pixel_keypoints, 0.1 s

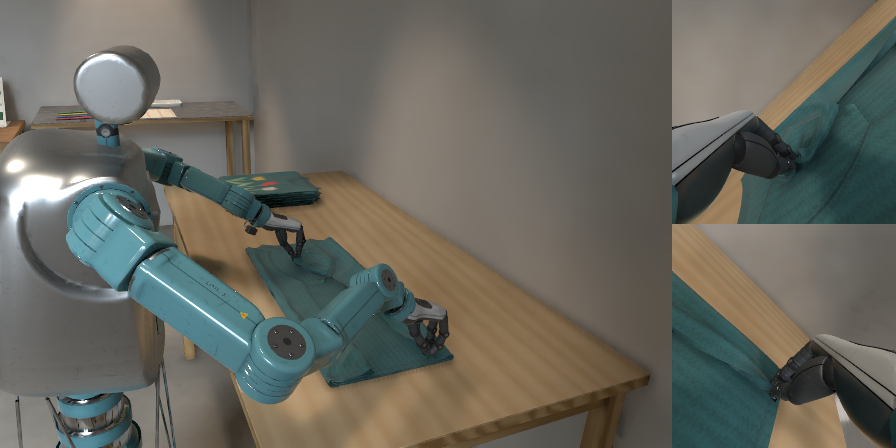R 189 250 1102, 16 89 42, 91 -29 28, 0, tips 15 38 125, 22 49 125, 5 49 125. L -110 83 1491, 21 88 43, -90 35 -26, 0, tips 13 -42 125, 22 -51 126, 5 -46 123. Base. Camera 649, 3 -93 -36

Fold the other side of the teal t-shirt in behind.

R586609501587685500596680500t506541478i495474486m500489494 L448487501456546501462542501t507462479i496526486m500509495
